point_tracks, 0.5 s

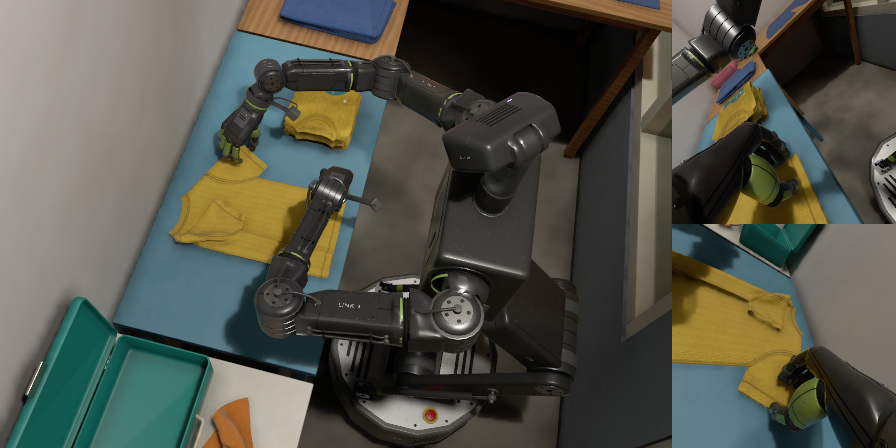R -229 -179 1686, -6 46 88, -70 61 -37, 32, tips 15 23 124, 21 70 125, 4 70 125, -12 71 122, -28 72 109. L 9 -61 1638, -7 45 89, -23 86 -45, 32, tips 15 -24 124, 21 -70 126, 4 -70 125, -12 -70 121, -28 -72 109. Base. Camera 2234, 7 -46 -89
0: (241.1, 123.5, 1.580)
1: (251.8, 146.0, 1.695)
2: (236.4, 157.7, 1.676)
3: (0.015, 0.023, 0.124)
4: (0.021, 0.070, 0.125)
5: (0.004, 0.070, 0.125)
6: (-0.012, 0.071, 0.122)
7: (-0.028, 0.072, 0.109)
10: (342.9, 172.9, 1.531)
11: (336.3, 207.1, 1.627)
12: (341.1, 189.3, 1.650)
13: (0.015, -0.024, 0.124)
14: (0.021, -0.070, 0.126)
15: (0.004, -0.070, 0.125)
16: (-0.012, -0.070, 0.121)
17: (-0.028, -0.072, 0.109)
base: (0.000, 0.000, 0.000)

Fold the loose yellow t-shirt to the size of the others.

0: (240.7, 126.8, 1.588)
1: (251.0, 149.5, 1.703)
2: (235.5, 161.1, 1.684)
5: (0.004, 0.071, 0.125)
6: (-0.013, 0.070, 0.122)
10: (342.1, 176.2, 1.540)
11: (336.0, 209.8, 1.635)
12: (340.8, 191.9, 1.658)
13: (0.015, -0.023, 0.124)
16: (-0.012, -0.071, 0.122)
17: (-0.027, -0.072, 0.109)
